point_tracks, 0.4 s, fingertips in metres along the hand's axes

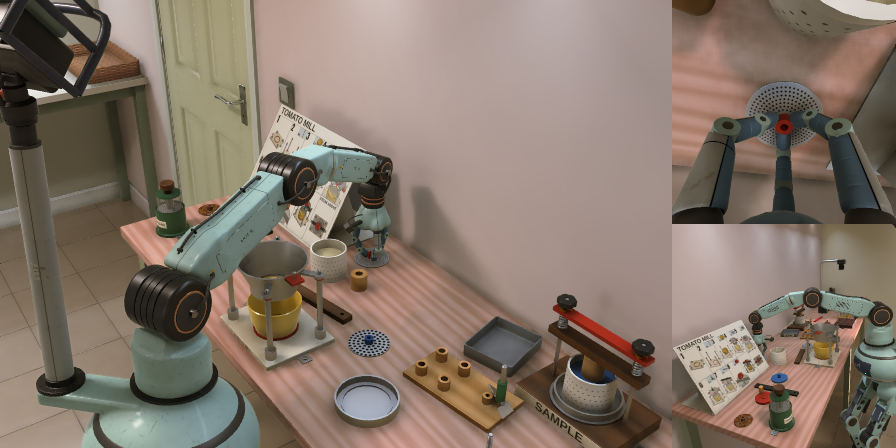R 96 78 1954, 1 87 49, -25 -47 85, 14, tips 0 -16 145, 13 8 145, -13 7 145. Base. Camera 1043, 0 -87 -49
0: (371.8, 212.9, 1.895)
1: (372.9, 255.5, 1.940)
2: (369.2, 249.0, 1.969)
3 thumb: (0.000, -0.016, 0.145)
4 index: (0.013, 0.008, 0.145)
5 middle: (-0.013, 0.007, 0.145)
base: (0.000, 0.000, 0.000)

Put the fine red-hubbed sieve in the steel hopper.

0: (371.9, 207.8, 1.888)
1: (372.3, 249.4, 1.938)
2: (370.0, 245.5, 1.956)
3 thumb: (0.000, -0.006, 0.140)
4 index: (0.000, 0.000, 0.137)
5 middle: (0.000, 0.001, 0.138)
